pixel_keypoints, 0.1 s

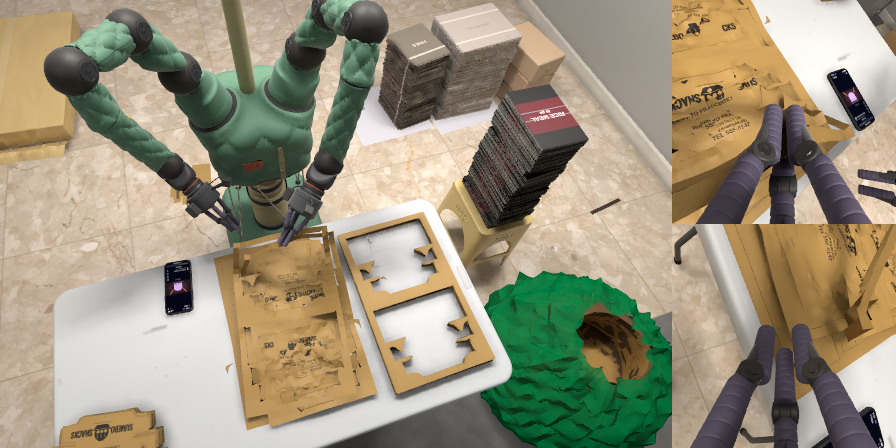R -306 4 1297, 65 68 35, 35 15 -93, 16. L -142 46 1176, -51 86 8, -66 -33 -68, 5. Camera 1989, 4 -48 -87

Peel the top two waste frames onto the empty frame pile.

R378456523404501509406501516 L469467496444522498449525494
